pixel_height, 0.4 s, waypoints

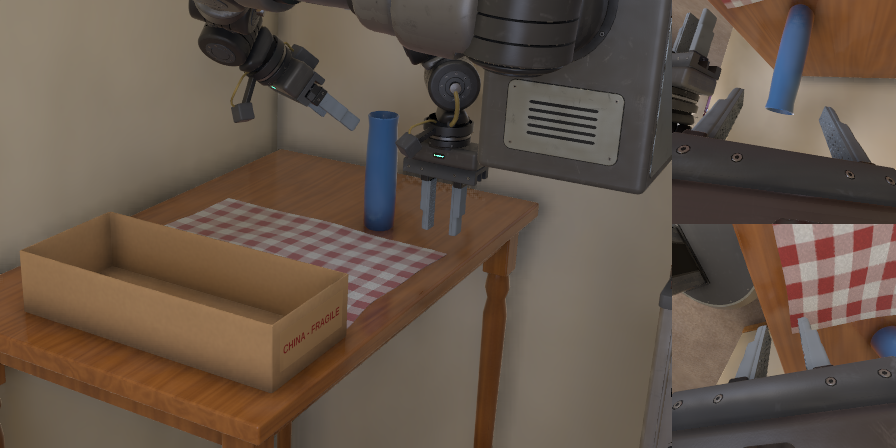R 168 565 1461, 0 100 -1, -85 0 52, 32. L 11 436 1563, 71 63 32, -45 4 89, 86. Base. Camera 628, 1 36 93, 100 -3 0

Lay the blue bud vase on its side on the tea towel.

R441222063 L337113189505502500500 B500500500
